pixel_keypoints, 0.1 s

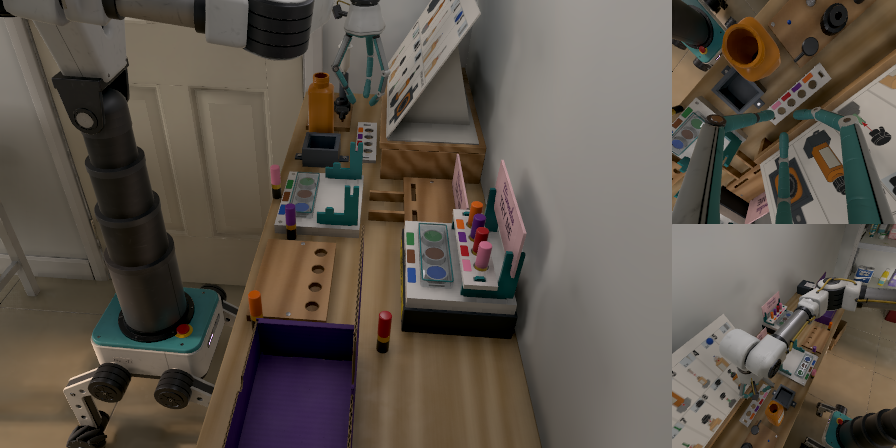R 62 -282 1215, 2 80 60, 97 -16 18, 35, tips 0 -24 200, 20 11 199, -21 12 199. Base. Camera 1486, 1 -79 -61

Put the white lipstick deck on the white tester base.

R529244530518321532539320525t500500500i500500500m500499500 B500500500
